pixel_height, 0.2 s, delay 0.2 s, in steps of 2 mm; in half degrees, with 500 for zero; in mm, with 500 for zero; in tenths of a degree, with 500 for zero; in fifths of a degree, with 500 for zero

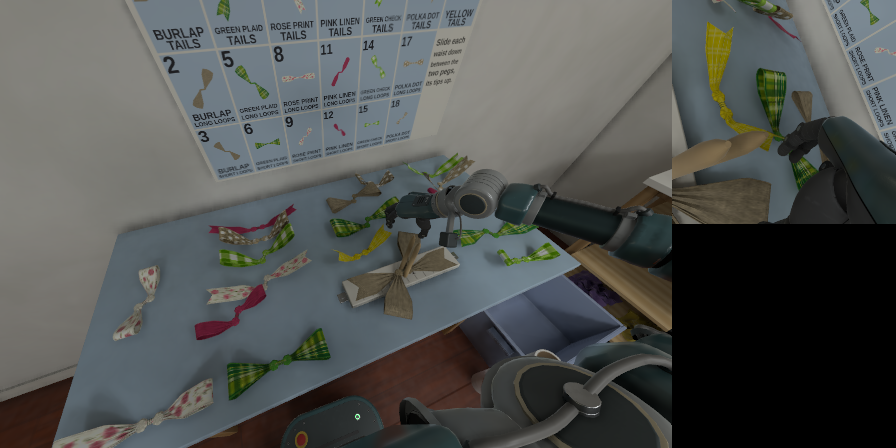R 187 473 398, 11 97 20, -86 -1 51, 68, tips 15 5 125, 24 88 125, 6 89 125, -10 41 64, -21 39 58. Base. Head -17 49. Camera 1408, 0 75 66, 100 0 0

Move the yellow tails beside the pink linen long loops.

R399226471528530478500t500500500i500500500m500500500r500499501l500500501 B500500500
